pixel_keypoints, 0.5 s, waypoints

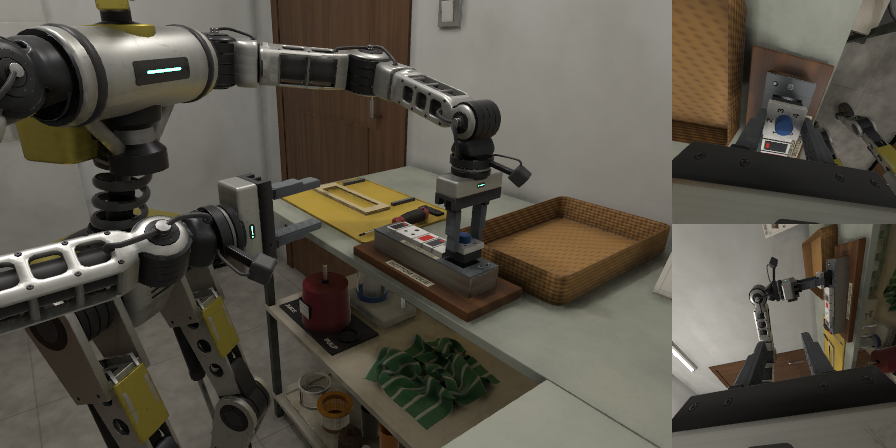R -35 -26 645, 74 -27 61, 2 93 38, 48. L 225 28 840, 2 93 38, -83 22 -51, 48. Base. Camera 1246, -2 -93 -37

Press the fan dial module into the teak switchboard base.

R395506500472434500474505500 L631435506615538509637526503 B500500500
